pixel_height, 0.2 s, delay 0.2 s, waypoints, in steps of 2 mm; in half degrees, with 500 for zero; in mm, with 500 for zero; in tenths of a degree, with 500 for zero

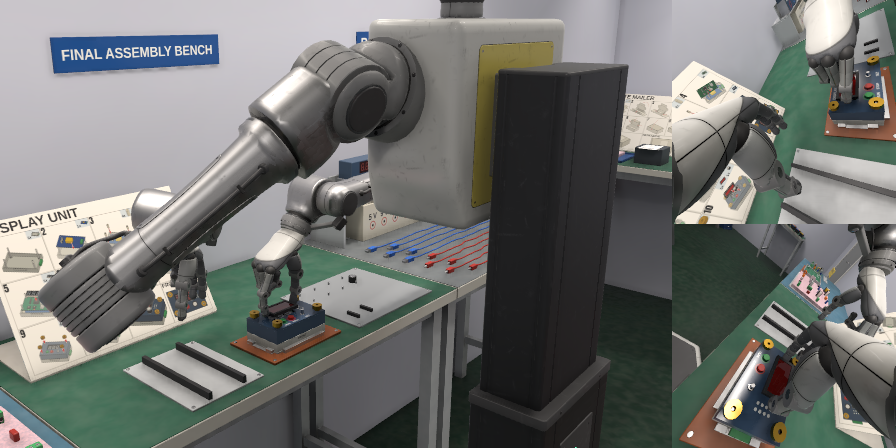R -114 540 1268, 0 100 0, -68 0 -73, 42, tips 12 9 134, 17 88 135, 7 48 68, -11 47 60. L -275 509 1203, 0 100 0, -3 0 -100, 84, tips 11 -1 133, 26 -101 135, 7 -101 135, -11 -43 71. Base. Camera 1418, 0 28 96, 100 0 0

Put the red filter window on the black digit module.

R279303438500500500485t501514499i501486499m500500500r500500500 L191301455500500500501t500501500i500500500m500500500r500500500 B500500500
